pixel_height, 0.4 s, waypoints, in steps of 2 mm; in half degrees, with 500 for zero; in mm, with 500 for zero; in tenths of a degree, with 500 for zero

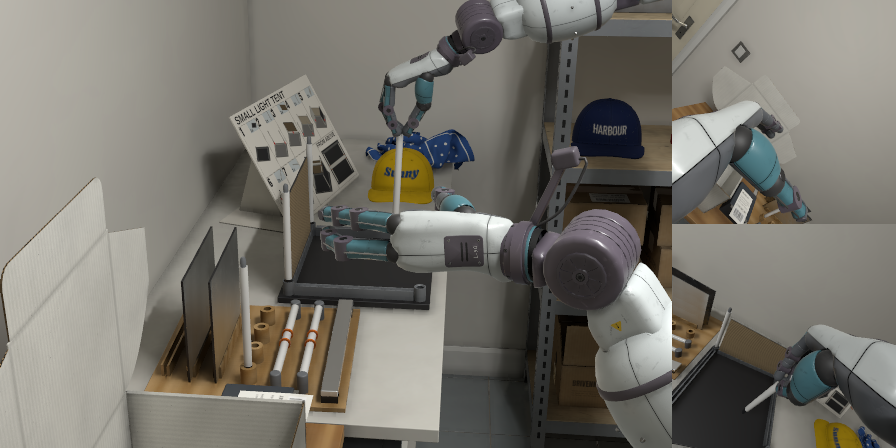R 129 595 1945, -11 99 6, -96 -12 26, 0, tips 22 49 153, 34 67 154, 9 67 154. L 56 426 1070, -41 9 91, 91 -6 42, 119, tips 21 13 152, 30 -130 154, 6 -130 154. Base. Camera 1685, 0 38 92, 100 1 0

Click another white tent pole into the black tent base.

R424121538501500499501t501504499i499498499m500499499 L387209630t500500500 B500500500
